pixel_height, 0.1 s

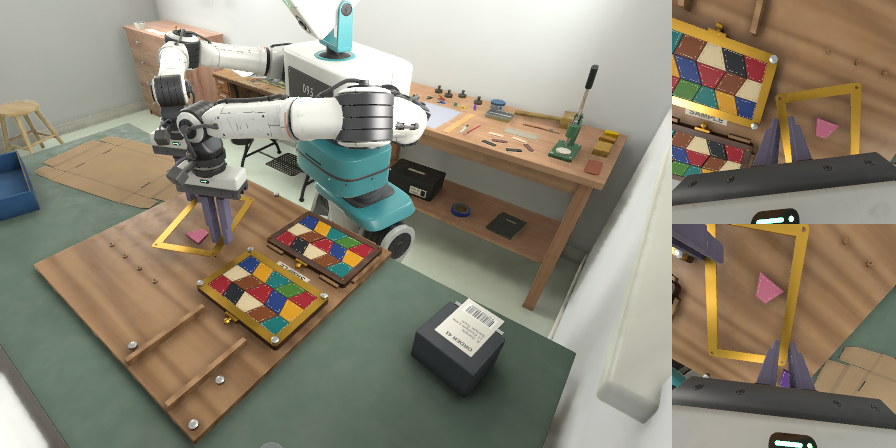R -334 540 807, 0 100 1, -98 0 20, 16. L -234 541 652, -1 100 -1, -98 -1 20, 16. Base. Camera 602, 1 61 79, 100 -2 0

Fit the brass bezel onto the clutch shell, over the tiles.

R199194062500485500484 L235230062501486499484 B500500500
